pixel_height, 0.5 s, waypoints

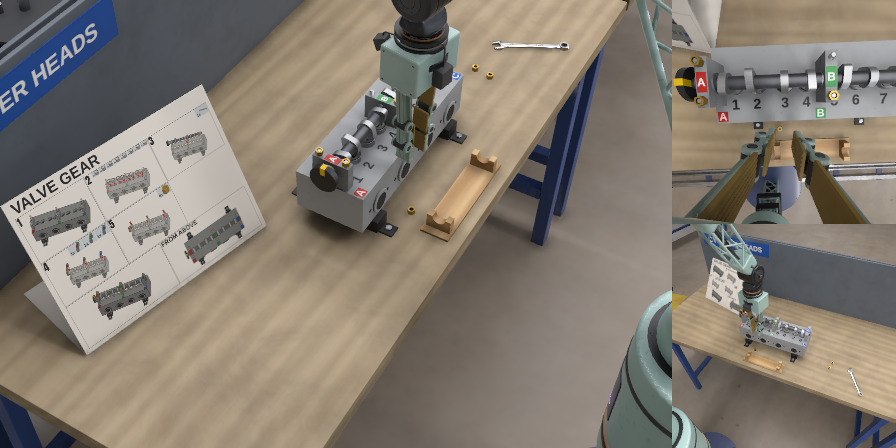R 138 1271 1351, 0 100 0, 66 0 75, 30. Camera 1438, 0 74 67, 100 0 0

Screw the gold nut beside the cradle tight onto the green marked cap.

R412162131499461500500
